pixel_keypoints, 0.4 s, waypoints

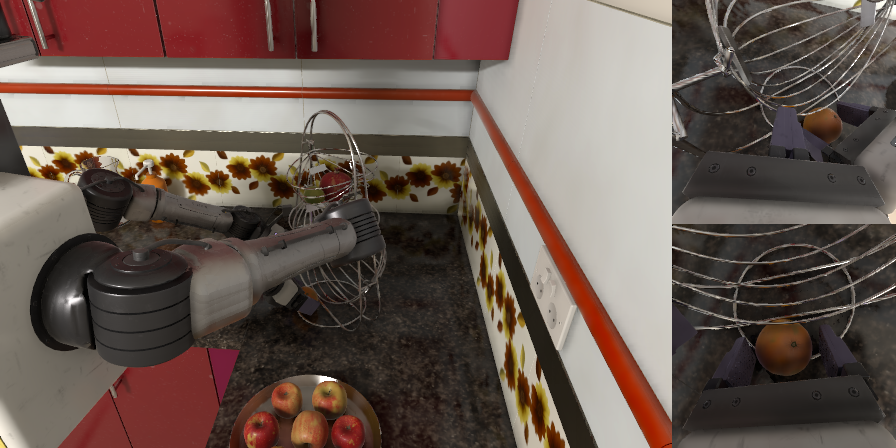R -81 179 1144, 60 44 68, 51 45 -74, 79. L -92 90 1187, 85 51 14, -18 52 -84, 0. Base. Camera 796, -1 -85 -53

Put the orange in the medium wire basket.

R435583505460593504478626505 L423515500462555497465547503 B500500500
